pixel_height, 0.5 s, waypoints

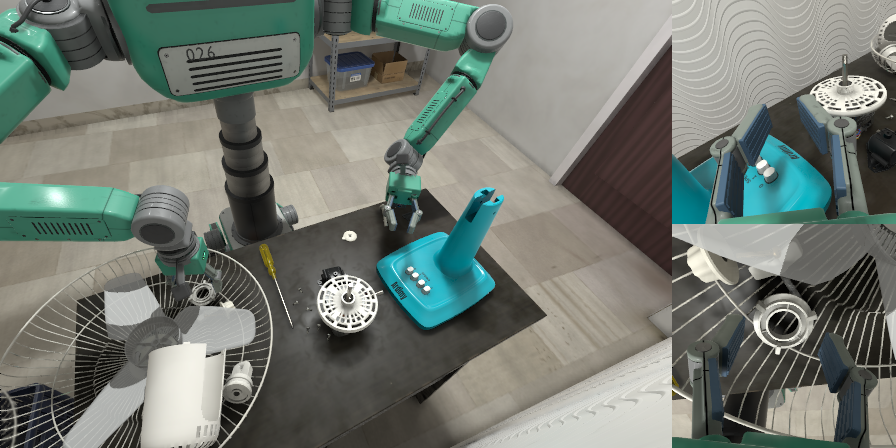R -246 601 340, 1 100 0, -100 1 -8, 62. L 171 497 442, -14 6 -99, -99 0 14, 25. Base. Camera 649, 5 75 66, 100 -6 0

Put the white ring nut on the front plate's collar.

R201290029500500500500 L401224153500500500500 B500500500
